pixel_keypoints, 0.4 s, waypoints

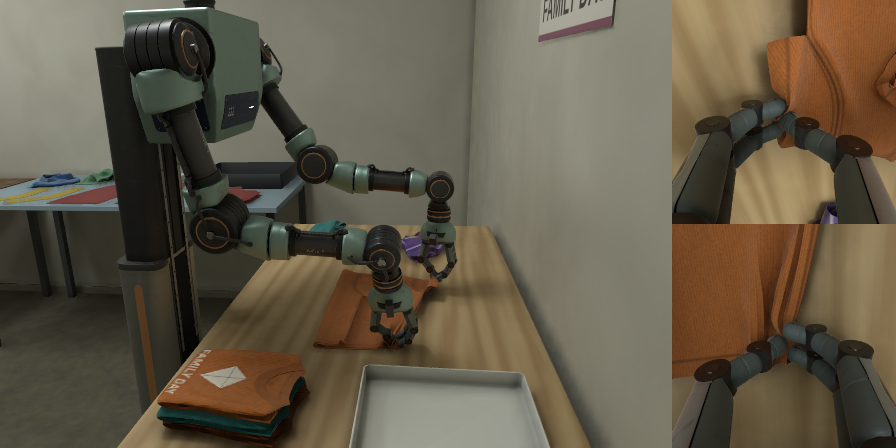R 128 243 1114, 17 84 52, 98 -8 -18, 0, tips 0 -6 143, 12 7 145, -12 9 145. L 263 132 1371, 1 96 27, -92 -9 38, 0, tips 0 4 142, 12 -7 145, -12 -8 145. Base. Camera 565, -3 -96 -28

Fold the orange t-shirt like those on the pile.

R554600499554666499564665499t500519489i500486493m500483492 L600505500595570499603571499t500484491i500516492m500515493 B500500500
